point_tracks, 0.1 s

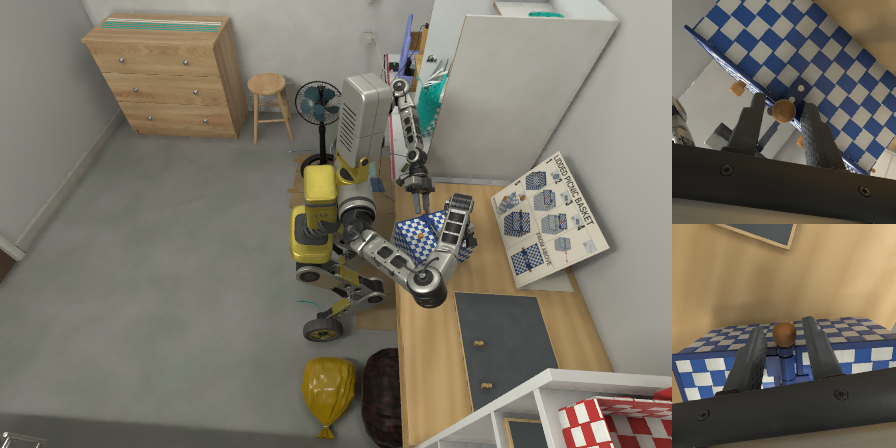R 381 102 1143, 8 76 65, -89 34 -29, 34. L 316 -48 1265, 5 98 -19, 83 6 55, 34. Base. Camera 1068, 1 -62 -79
0: (455.6, 226.5, 1.065)
1: (456.8, 250.7, 1.151)
2: (443.7, 256.8, 1.135)
10: (418.2, 178.6, 1.288)
11: (426.4, 210.5, 1.280)
12: (416.2, 209.3, 1.250)
base: (0.000, 0.000, 0.000)

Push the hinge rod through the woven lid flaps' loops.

0: (456.0, 224.6, 1.059)
1: (457.3, 249.3, 1.144)
2: (444.2, 255.3, 1.128)
10: (417.7, 176.0, 1.290)
11: (426.0, 207.8, 1.282)
12: (415.8, 206.5, 1.253)
